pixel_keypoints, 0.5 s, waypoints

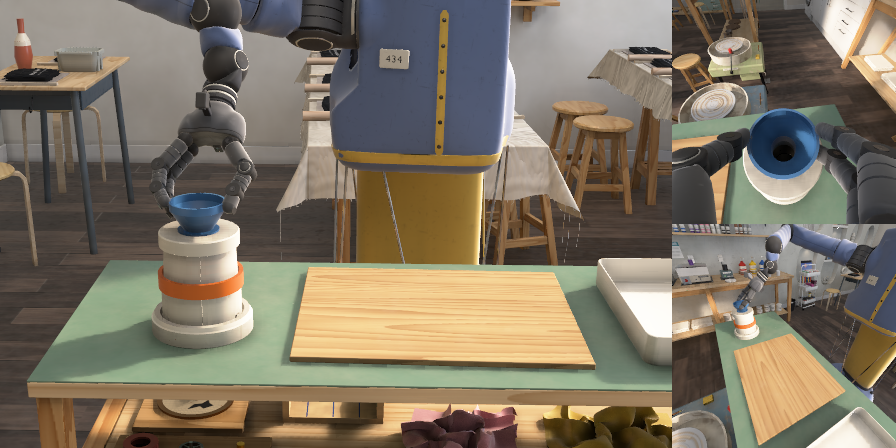R -217 -36 1520, -11 88 -46, -98 -2 21, 78, tips 0 -53 176, 15 49 178, -15 45 178. Camera 664, 1 -95 -32

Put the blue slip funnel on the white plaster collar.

R375370500396466499328464501t500490500i500509500m500514500
